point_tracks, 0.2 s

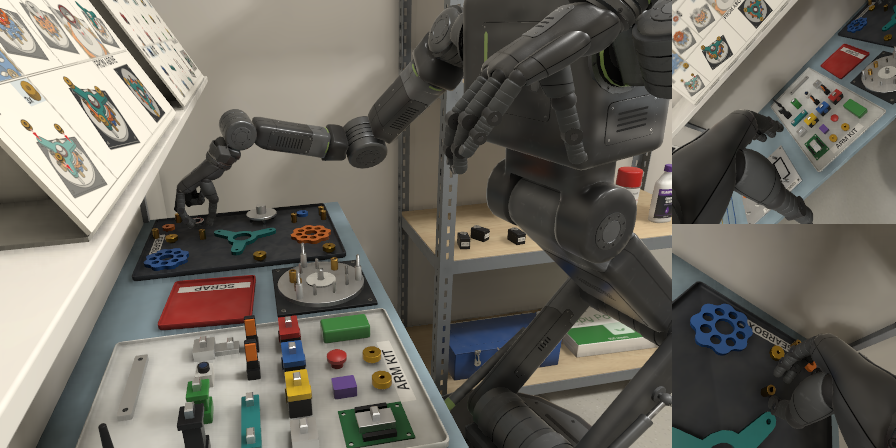R -303 -8 1133, 4 92 38, -100 5 -2, 24, tips 15 27 124, 24 66 126, 6 66 126, -10 40 66, -21 39 60. L 177 -68 500, 5 92 38, 100 -3 -4, 96, tips 15 12 123, 21 -106 124, 4 -106 125, -13 -107 122, -28 -104 102. Base. Camera 1185, -4 -93 -38
0: (190.9, 167.4, 1.087)
1: (208.8, 218.9, 1.133)
2: (189.2, 219.9, 1.132)
3: (0.015, 0.027, 0.124)
4: (0.024, 0.066, 0.126)
5: (0.006, 0.066, 0.126)
6: (-0.010, 0.040, 0.066)
7: (-0.021, 0.039, 0.060)
10: (526.4, 22.4, 0.455)
11: (575.1, 151.0, 0.497)
12: (455.5, 155.8, 0.503)
13: (0.015, 0.012, 0.123)
14: (0.021, -0.106, 0.124)
15: (0.004, -0.106, 0.125)
16: (-0.013, -0.107, 0.122)
17: (-0.028, -0.104, 0.102)
base: (0.000, 0.000, 0.000)

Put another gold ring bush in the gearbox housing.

0: (191.2, 168.8, 1.087)
1: (209.2, 220.3, 1.133)
2: (189.4, 221.3, 1.132)
7: (-0.022, 0.040, 0.059)
